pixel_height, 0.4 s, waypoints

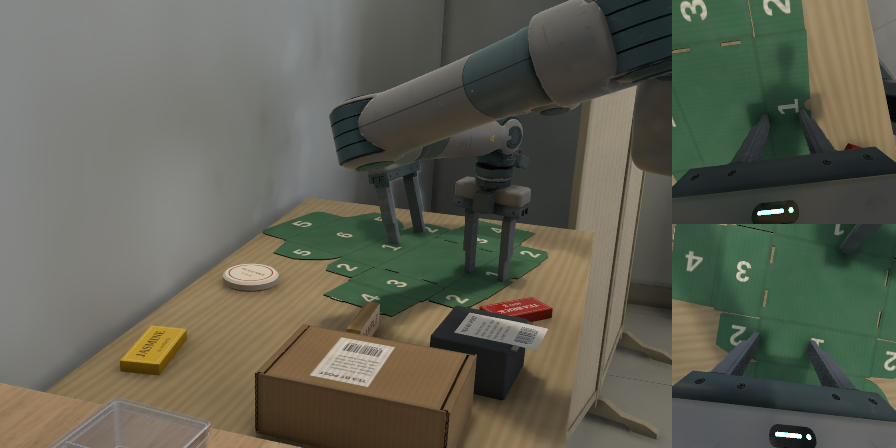R 163 555 1679, 23 96 -16, -57 0 -82, 90. L 295 558 1477, 1 100 1, 82 0 -58, 56. Base. Camera 573, 1 31 95, 100 -3 0

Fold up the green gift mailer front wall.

R407236012499510499500 L476276009498510501501 B500500500
